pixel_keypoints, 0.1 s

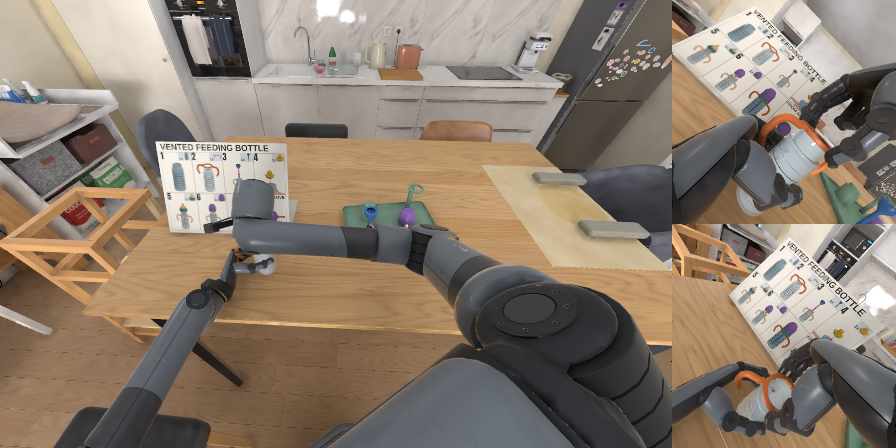R -211 35 648, -1 72 69, -39 -64 66, 51, tips 17 11 123, 26 78 125, 6 79 125, -14 43 56. L -207 83 700, 85 -27 45, 51 61 -61, 47, tips 17 -13 124, 26 -76 125, 6 -77 124, -15 -79 121. Head -30 45. Camera 619, 0 -71 -70

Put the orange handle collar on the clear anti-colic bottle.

R411468507423531514420509498t501512499i499494499m500494499r500500500 L384563500431550507425533494t501483498i499509499m500505499r500502500 E500500
